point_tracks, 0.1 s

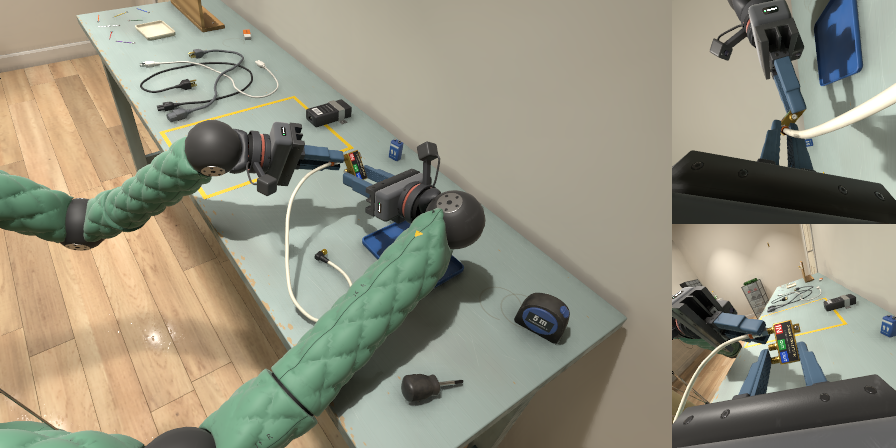R 41 -86 831, -65 -38 65, 76 -34 56, 37. L -2 -112 818, 93 4 36, -33 53 78, 11. Camera 631, 4 -72 -69
0: (408.9, 198.5, 0.752)
1: (346.3, 179.8, 0.815)
2: (369.6, 170.7, 0.847)
10: (266.6, 152.6, 0.774)
11: (330.8, 164.8, 0.830)
12: (336.5, 153.7, 0.806)

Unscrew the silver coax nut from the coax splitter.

0: (409.2, 199.3, 0.753)
1: (354.6, 176.4, 0.825)
2: (362.8, 173.2, 0.836)
10: (264.5, 163.9, 0.790)
11: (332.1, 167.1, 0.827)
12: (333.3, 152.9, 0.811)
